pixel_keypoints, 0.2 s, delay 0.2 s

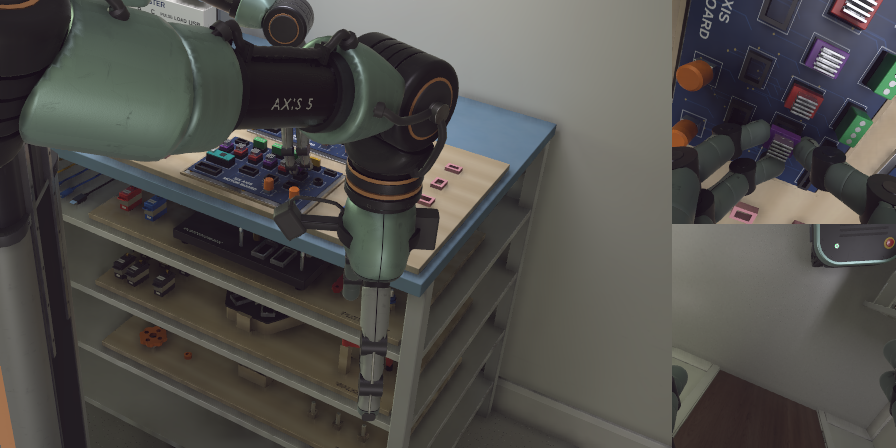R 26 99 786, -7 83 55, 0 -56 83, 126, tips 0 -75 146, 12 74 147, -12 74 147. L -56 -104 1505, 7 87 48, 14 -49 86, 9, tips 0 15 145, 12 -17 147, -12 -7 144. Base. Camera 1584, 6 -83 -55

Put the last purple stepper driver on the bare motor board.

R542497500 L459305501467403498465411504t500496499i500507498m500497501 B500500500
